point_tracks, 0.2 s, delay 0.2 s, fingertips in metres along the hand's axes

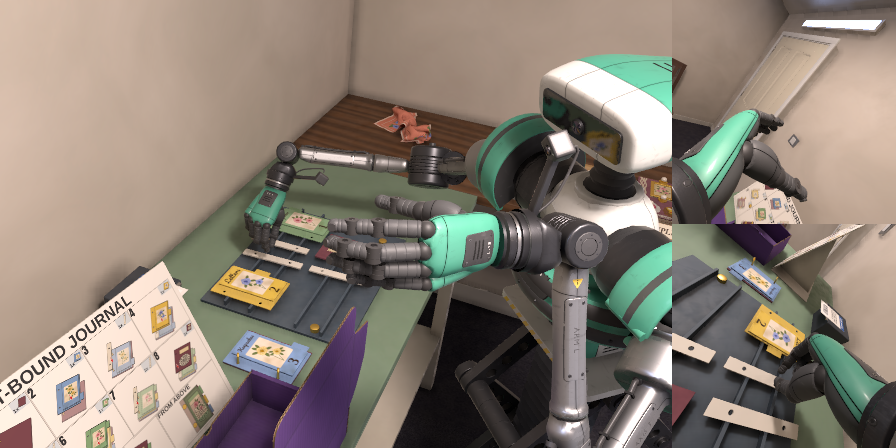R -158 51 1547, -7 83 56, -45 47 -76, 0, tips 15 36 124, 16 57 125, 6 43 71, -10 40 63, -21 40 57. L 29 -8 675, -90 -20 39, 44 -28 86, 96, tips 15 12 123, 21 -106 124, 4 -106 125, -13 -107 122, -28 -104 102. Base. Camera 979, 6 -83 -56
0: (268.6, 201.6, 1.480)
1: (270.3, 242.4, 1.555)
2: (265.9, 246.6, 1.539)
3 thumb: (0.015, 0.036, 0.124)
4 index: (0.016, 0.057, 0.125)
5 middle: (0.006, 0.043, 0.071)
6 ring: (-0.010, 0.040, 0.063)
7 little: (-0.021, 0.040, 0.057)
10: (476.9, 240.0, 0.628)
11: (383.8, 201.5, 0.725)
12: (338.5, 231.6, 0.626)
13 thumb: (0.015, 0.012, 0.123)
14 index: (0.021, -0.106, 0.124)
15 middle: (0.004, -0.106, 0.125)
16 ring: (-0.013, -0.107, 0.122)
17 little: (-0.028, -0.104, 0.102)
base: (0.000, 0.000, 0.000)

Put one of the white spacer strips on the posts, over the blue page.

0: (269.0, 208.1, 1.491)
1: (270.8, 248.2, 1.566)
2: (265.8, 252.9, 1.549)
3 thumb: (0.015, 0.034, 0.124)
4 index: (0.016, 0.060, 0.125)
5 middle: (0.006, 0.043, 0.073)
6 ring: (-0.010, 0.039, 0.065)
7 little: (-0.021, 0.040, 0.059)
10: (477.0, 240.0, 0.628)
11: (383.9, 201.5, 0.725)
12: (338.6, 231.6, 0.626)
